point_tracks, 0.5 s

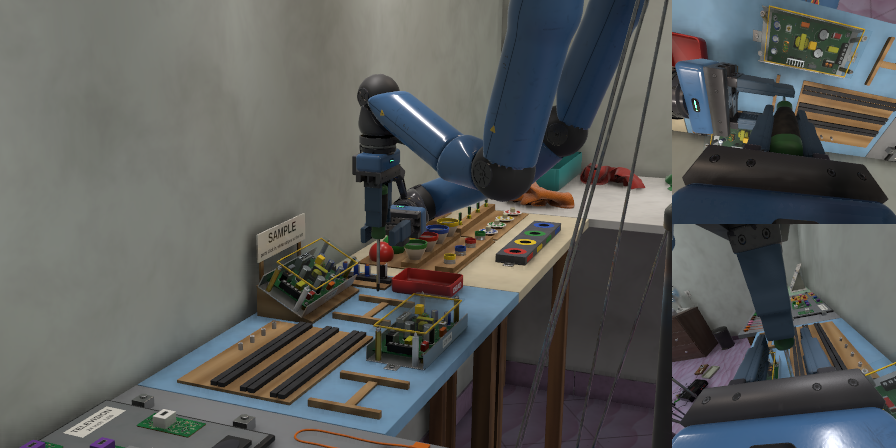R 80 21 1845, -42 28 -86, -91 -9 41, 45. L 77 -12 1834, 1 97 25, -43 22 -88, 31. Base. Camera 650, -1 -97 -24
0: (402.1, 216.6, 1.948)
1: (395.2, 236.2, 1.831)
2: (362.2, 232.8, 1.858)
10: (377.6, 151.7, 1.805)
11: (371.8, 219.6, 1.812)
12: (382.6, 213.6, 1.856)
base: (0.000, 0.000, 0.000)

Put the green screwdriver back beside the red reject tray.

0: (402.1, 216.3, 1.949)
1: (383.6, 234.6, 1.841)
2: (373.6, 233.6, 1.849)
10: (377.4, 151.7, 1.805)
11: (375.0, 217.7, 1.825)
12: (379.3, 215.3, 1.843)
